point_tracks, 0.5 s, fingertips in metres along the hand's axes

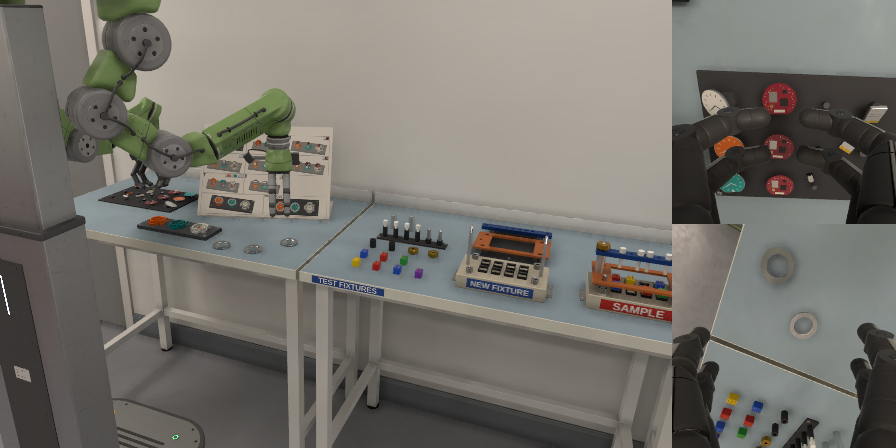R -150 -58 1489, -1 93 36, -9 -36 93, 126, tips 18 -74 147, 18 74 147, -18 74 147, -18 -74 147. L -611 -116 1851, -3 96 28, -93 -13 35, 22, tips 19 19 131, 18 -19 130, -18 -19 130, -18 19 131. Base. Camera 612, 1 -93 -36
0: (277.7, 157.4, 1.447)
1: (278.8, 210.4, 1.421)
2: (279.0, 192.9, 1.557)
3 thumb: (0.018, -0.074, 0.147)
4 index: (0.018, 0.074, 0.147)
5 middle: (-0.018, 0.074, 0.147)
6 ring: (-0.018, -0.074, 0.147)
10: (148.9, 152.1, 1.818)
11: (145.9, 187.4, 1.858)
12: (156.1, 188.8, 1.844)
13 thumb: (0.019, 0.019, 0.131)
14 index: (0.018, -0.019, 0.130)
15 middle: (-0.018, -0.019, 0.130)
16 ring: (-0.018, 0.019, 0.131)
base: (0.000, 0.000, 0.000)

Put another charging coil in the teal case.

0: (277.6, 157.4, 1.447)
1: (278.7, 210.4, 1.422)
2: (278.9, 192.9, 1.557)
10: (134.7, 145.4, 1.905)
11: (133.3, 178.7, 1.953)
12: (143.1, 180.1, 1.938)
14 index: (0.018, -0.019, 0.131)
15 middle: (-0.018, -0.019, 0.131)
